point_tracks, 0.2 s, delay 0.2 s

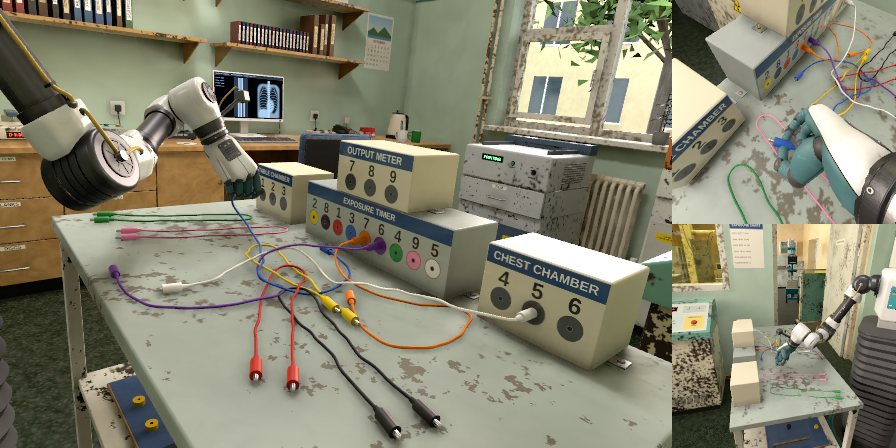R -196 -63 1006, -2 70 72, 73 50 -46, 1, tips 18 35 106, 19 57 107, 6 45 63, -10 42 56, -22 41 51. Base. Camera 1109, 8 -96 -27
0: (238.1, 149.2, 0.919)
1: (242.1, 191.6, 1.010)
2: (248.2, 196.1, 1.001)
3: (0.018, 0.035, 0.106)
4: (0.019, 0.057, 0.107)
5: (0.006, 0.045, 0.063)
6: (-0.010, 0.042, 0.056)
7: (-0.022, 0.041, 0.051)
base: (0.000, 0.000, 0.000)

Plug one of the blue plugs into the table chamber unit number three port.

0: (254.5, 165.4, 0.984)
1: (259.3, 201.6, 1.079)
2: (263.0, 207.0, 1.068)
3: (0.021, 0.058, 0.090)
4: (0.023, 0.035, 0.092)
5: (0.006, 0.045, 0.062)
7: (-0.022, 0.042, 0.050)
